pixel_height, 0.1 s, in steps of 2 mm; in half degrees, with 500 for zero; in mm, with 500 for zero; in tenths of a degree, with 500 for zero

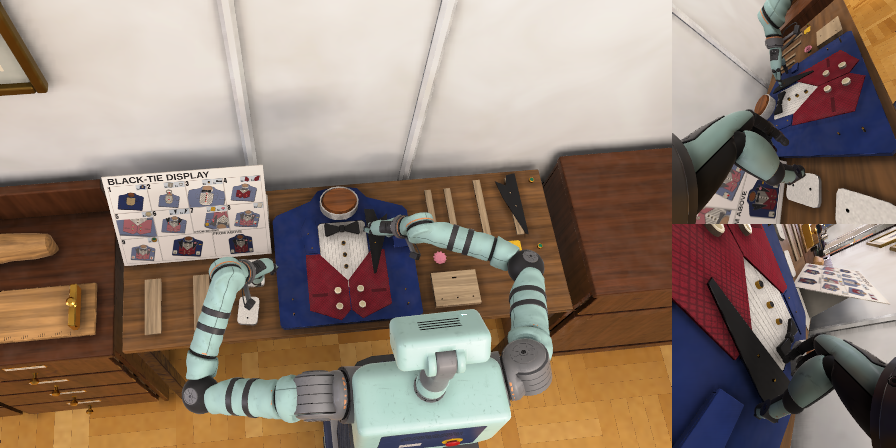R 184 1854 804, 1 92 40, -100 -2 8, 45, tips 13 -1 104, 13 76 105, 6 36 62. L -129 1760 619, 0 100 0, -72 0 -69, 21, tips 13 -16 105, 13 -62 106, 6 -36 62. Base. Camera 2761, 3 91 40, 100 -3 0

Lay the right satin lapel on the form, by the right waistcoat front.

R385225460495516500497t500503500i500500500m500500501 L265277501500500500501t500500500i500500500m500500500 B500500500
